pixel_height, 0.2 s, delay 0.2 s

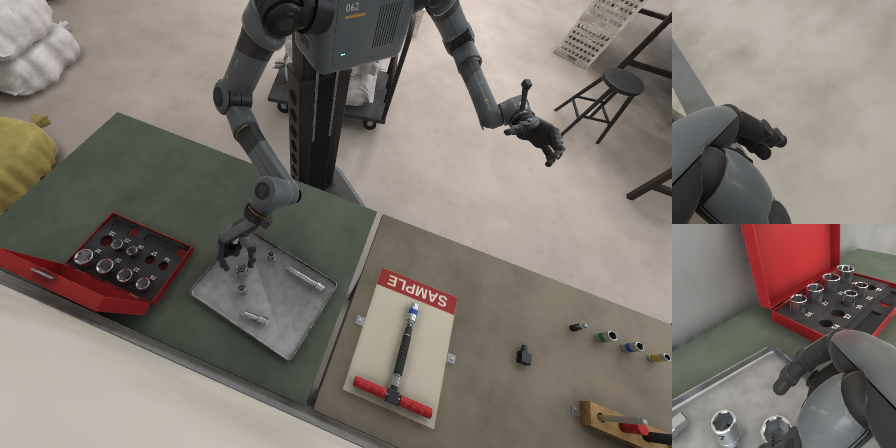R -174 788 297, 9 81 -58, -100 8 -5, 27, tips 17 16 123, 26 76 125, 6 43 75, -13 40 67. L 551 512 547, -69 -17 -70, -72 20 66, 96, tips 17 13 122, 29 -106 123, 6 -107 125, -18 -107 121. Base. Camera 854, 10 87 48, 99 -11 0

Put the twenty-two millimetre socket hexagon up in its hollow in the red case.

R239263055500500500496t500504500i499496500m500500499r500500500 L531140342
